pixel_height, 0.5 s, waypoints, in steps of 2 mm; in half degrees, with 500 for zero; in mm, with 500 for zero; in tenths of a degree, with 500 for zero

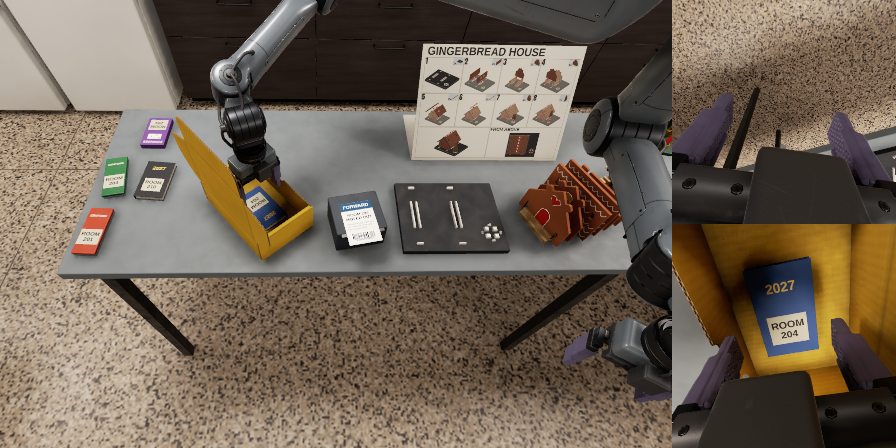R -161 734 578, 0 100 -1, -74 -1 -67, 87. L 430 601 136, 0 100 0, -86 0 50, 94. Base. Camera 1678, 3 83 55, 100 -3 0

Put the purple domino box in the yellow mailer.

R258178490500500500500 L606371538 B500500500
